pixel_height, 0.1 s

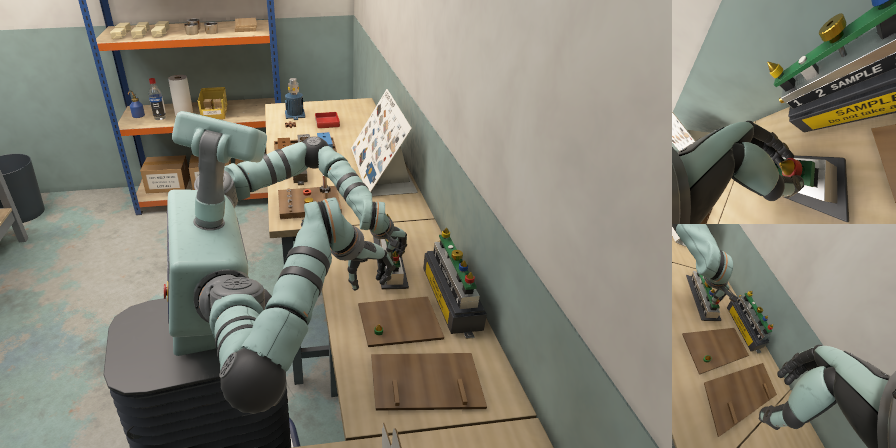R 54 667 802, 0 100 0, 90 0 44, 42, tips 13 12 105, 18 66 105, 3 67 105. L 157 903 1197, 0 100 0, -68 0 -73, 20, tips 12 -21 104, 18 -54 105, 3 -53 105. Base. Camera 1002, -1 55 83, 100 1 0

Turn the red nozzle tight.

R367280335500500500501t500499500i500500500m500500500 L394255099500510500495t501494499i500501499m500500499 B500500500
